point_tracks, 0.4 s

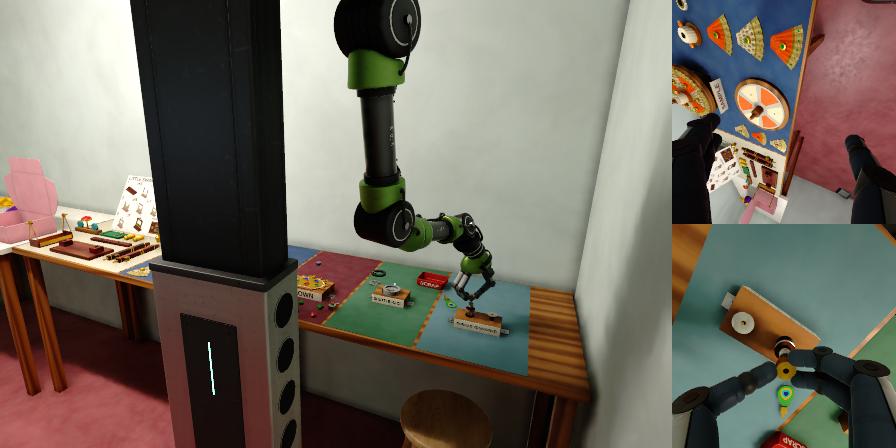R 403 220 1202, 0 96 29, -97 7 -24, 10, tips 0 -14 130, 12 12 130, -12 13 130. L -453 25 1291, -20 72 67, -41 56 -72, 126, tips 0 75 145, 12 -74 147, -12 -74 147. Base. Camera 1441, 0 -96 -29
0: (475.5, 259.8, 1.167)
1: (475.7, 297.0, 1.205)
2: (466.8, 298.2, 1.198)
3: (0.000, -0.014, 0.130)
4: (0.012, 0.012, 0.130)
5: (-0.012, 0.013, 0.130)
10: (190.8, 202.4, 1.211)
11: (176.5, 244.5, 1.239)
12: (207.1, 218.1, 1.344)
13: (0.000, 0.075, 0.145)
14: (0.012, -0.074, 0.147)
15: (-0.012, -0.074, 0.147)
base: (0.000, 0.000, 0.000)

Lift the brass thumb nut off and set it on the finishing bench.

0: (496.1, 269.5, 1.103)
1: (495.1, 308.6, 1.141)
2: (486.8, 309.7, 1.134)
3: (0.000, -0.013, 0.129)
4: (0.012, 0.010, 0.129)
5: (-0.012, 0.012, 0.130)
